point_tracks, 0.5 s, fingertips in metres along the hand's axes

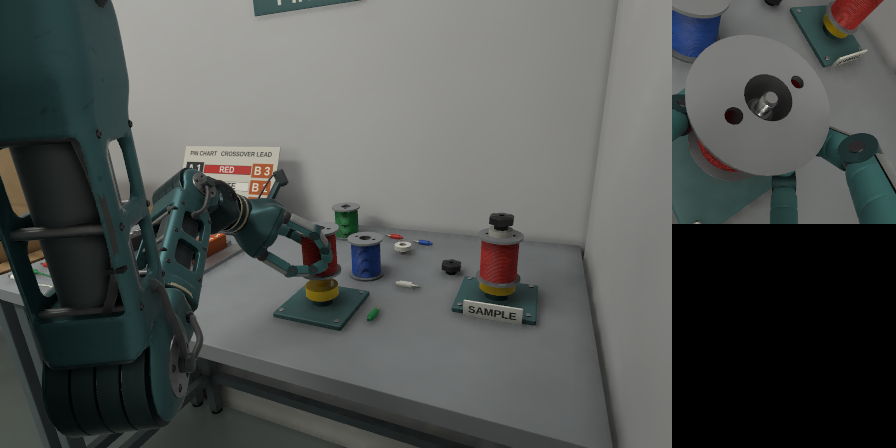R -24 58 697, 82 47 33, 23 26 -94, 38, tips 0 -66 152, 7 4 151, -7 4 152. Base. Camera 377, -6 -95 -31
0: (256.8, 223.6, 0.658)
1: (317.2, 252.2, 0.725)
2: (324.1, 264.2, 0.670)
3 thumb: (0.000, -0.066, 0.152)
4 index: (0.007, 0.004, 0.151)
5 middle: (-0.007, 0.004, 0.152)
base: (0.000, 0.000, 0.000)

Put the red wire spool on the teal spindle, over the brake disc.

0: (258.5, 238.4, 0.665)
1: (318.9, 266.8, 0.725)
2: (324.1, 276.5, 0.685)
3 thumb: (0.000, -0.049, 0.152)
4 index: (0.001, 0.000, 0.148)
5 middle: (-0.002, 0.001, 0.149)
